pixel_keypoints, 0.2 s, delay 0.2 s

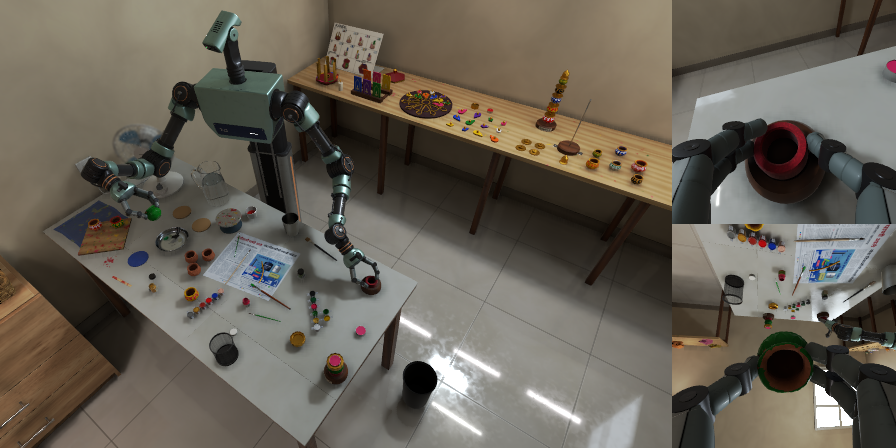R -677 -47 1456, 78 61 10, 41 -63 66, 37, tips 0 -27 146, 12 26 146, -12 27 147. L 140 227 1618, 61 79 2, -76 59 -28, 40, tips 0 29 145, 12 -23 146, -12 -34 147. Base. Camera 1377, -3 -69 -72

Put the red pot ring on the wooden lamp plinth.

R286449500310484503318474496t500514496i500489497m500488497 L515547501525593499542572504t500518501i500483501m500491500 B500500500
